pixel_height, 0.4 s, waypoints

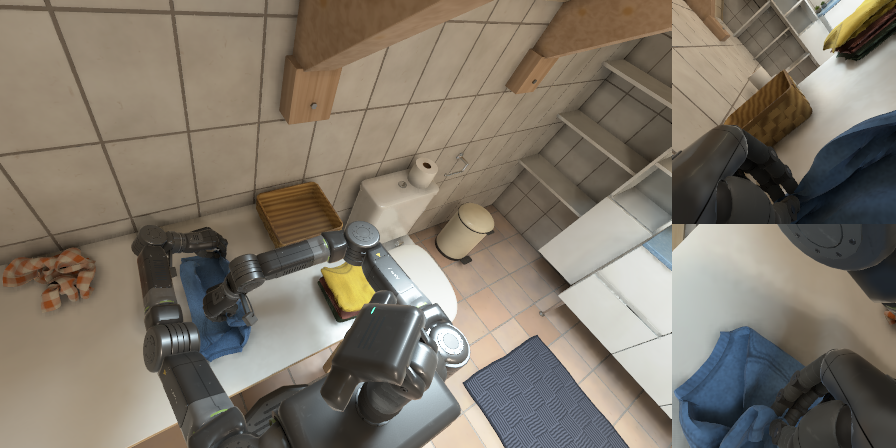R -89 928 376, 24 96 15, -91 27 -31, 0, tips 15 43 122, 21 57 125, 4 56 124, -12 52 122, -27 55 109. L -159 958 585, 35 92 20, -81 40 -43, 0, tips 16 -42 122, 21 -57 125, 4 -56 124, -12 -52 122, -27 -54 109. Base. Camera 994, 18 76 62, 97 -23 0

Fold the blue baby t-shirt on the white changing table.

R223317048505506496501t501506498i500494498m500499500r500500500l500500500 L217255030505501497500t500494498i499506498m500501499r500500500l500500500 B500500500
